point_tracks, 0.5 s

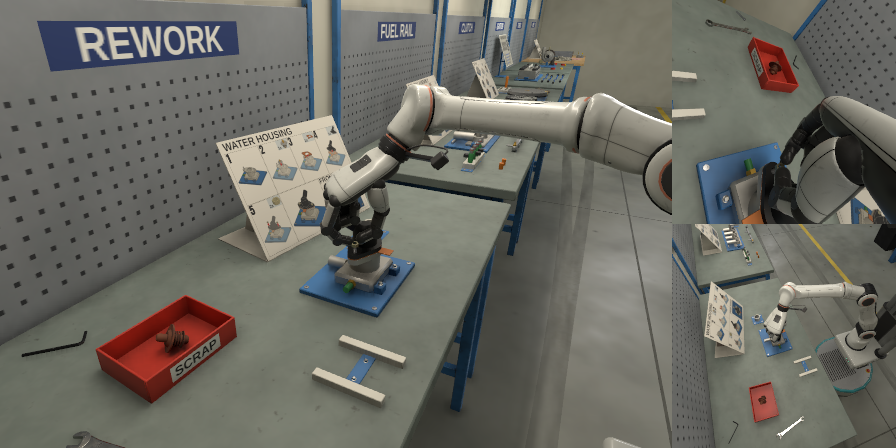R 35 41 861, 0 87 49, -97 11 -20, 0, tips 24 52 155, 26 79 157, 9 63 91, -14 60 81, -31 59 74. Base. Camera 1396, 0 -90 -43
0: (354.1, 189.0, 0.802)
1: (357.3, 242.5, 0.863)
2: (347.7, 243.7, 0.859)
3: (0.024, 0.052, 0.155)
4: (0.026, 0.079, 0.157)
5: (0.009, 0.063, 0.091)
6: (-0.014, 0.060, 0.081)
7: (-0.031, 0.059, 0.074)
base: (0.000, 0.000, 0.000)

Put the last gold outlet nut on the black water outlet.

0: (354.7, 193.3, 0.806)
1: (357.2, 246.4, 0.867)
2: (347.6, 247.4, 0.862)
3: (0.025, 0.056, 0.153)
4: (0.026, 0.076, 0.155)
6: (-0.014, 0.061, 0.081)
7: (-0.030, 0.058, 0.075)
